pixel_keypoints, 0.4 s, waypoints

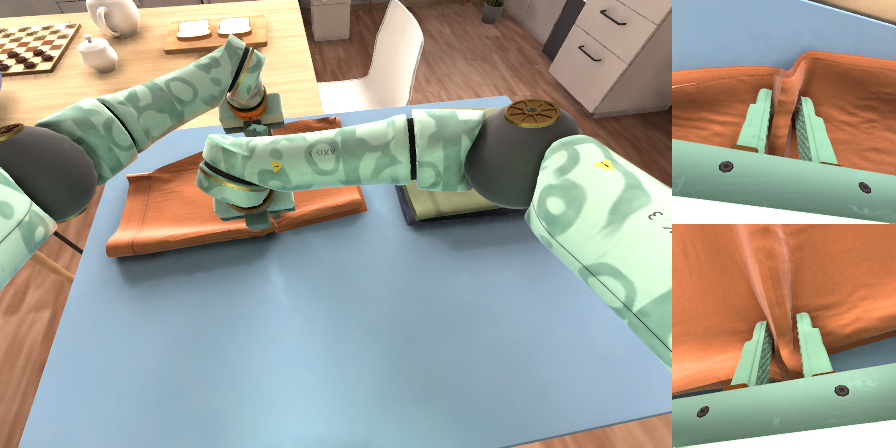R -125 -19 569, -5 21 98, 98 -15 9, 24. L -159 -180 682, -5 25 97, 99 -14 9, 23. Base. Head 0 55. Camera 475, 0 -57 -82

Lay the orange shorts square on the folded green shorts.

R417453506422485506438482504 L413326507431375504419377507 B500500500
